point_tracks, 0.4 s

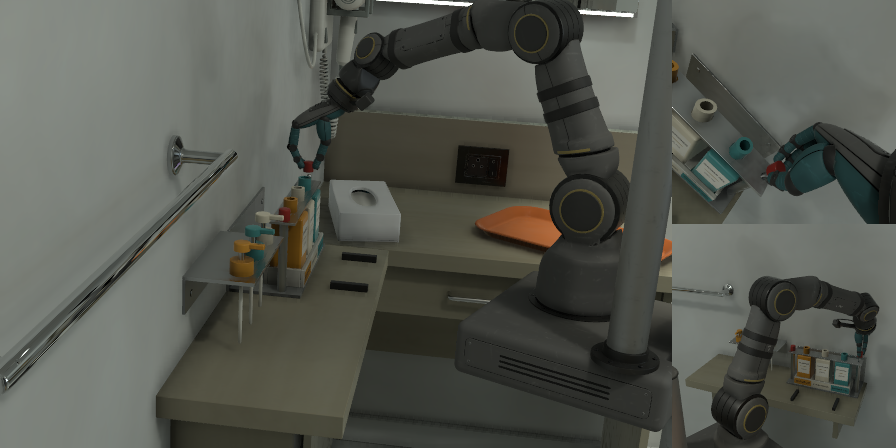R -46 -106 1702, -5 95 30, -99 -9 11, 10, tips 13 28 105, 18 52 105, 3 50 106. Base. Camera 571, 5 -95 -30
0: (311.4, 92.2, 1.666)
1: (316.8, 162.1, 1.700)
2: (299.6, 160.6, 1.704)
3: (0.013, 0.028, 0.105)
4: (0.018, 0.052, 0.105)
5: (0.003, 0.050, 0.106)
base: (0.000, 0.000, 0.000)

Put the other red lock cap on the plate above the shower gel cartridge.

0: (312.5, 95.8, 1.667)
1: (315.1, 165.2, 1.703)
2: (303.6, 164.2, 1.705)
3: (0.012, 0.038, 0.102)
4: (0.018, 0.047, 0.103)
5: (0.003, 0.045, 0.104)
